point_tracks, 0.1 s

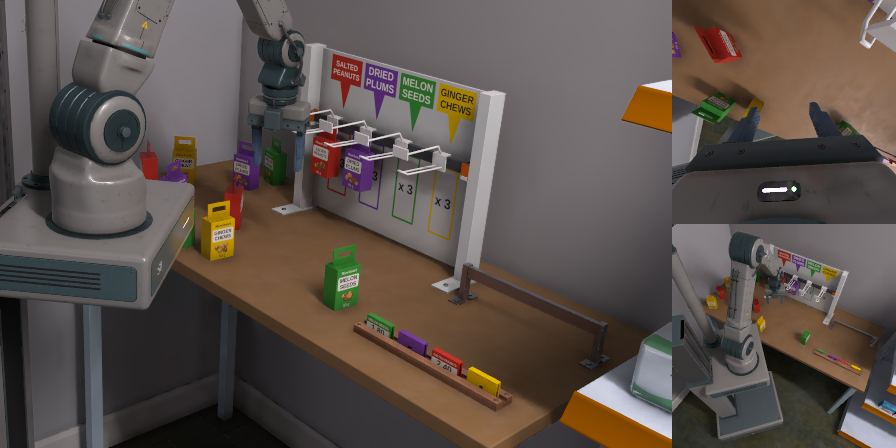R -113 -122 1704, -6 91 41, 96 16 -22, 72. Base. Camera 707, 8 -93 -36
0: (278.7, 100.5, 1.655)
1: (254.4, 156.8, 1.714)
2: (299.2, 163.7, 1.694)
base: (0.000, 0.000, 0.000)

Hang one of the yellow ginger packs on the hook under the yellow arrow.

0: (269.7, 103.8, 1.650)
1: (243.7, 161.1, 1.702)
2: (290.5, 166.1, 1.696)
